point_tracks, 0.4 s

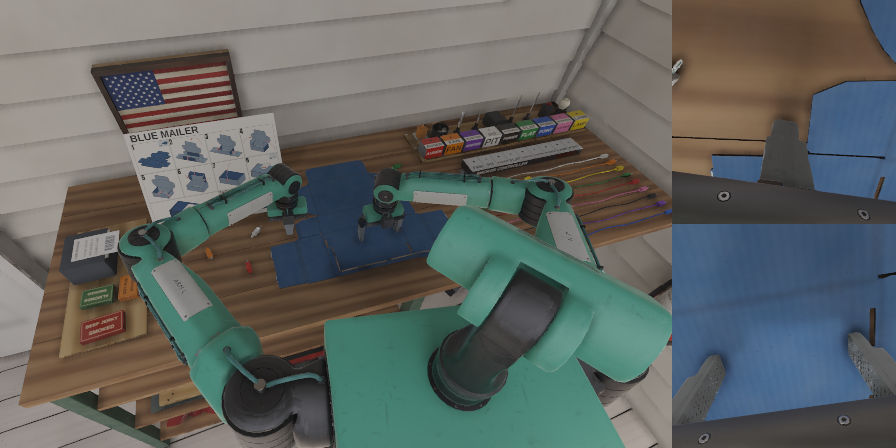R 133 27 1119, -2 62 79, 95 -22 20, 106. L -143 19 1112, -3 65 76, 99 -10 12, 0. Base. Camera 893, 2 -64 -77
0: (382.8, 206.3, 1.025)
1: (358.7, 236.2, 1.107)
2: (396.6, 227.0, 1.132)
10: (285.6, 202.2, 1.020)
11: (291.7, 228.7, 1.113)
12: (285.2, 229.4, 1.110)
base: (0.000, 0.000, 0.000)

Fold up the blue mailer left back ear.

0: (381.5, 211.1, 1.038)
1: (358.5, 240.5, 1.121)
2: (396.1, 230.5, 1.145)
10: (286.1, 204.2, 1.030)
11: (292.1, 230.3, 1.123)
12: (285.7, 231.0, 1.120)
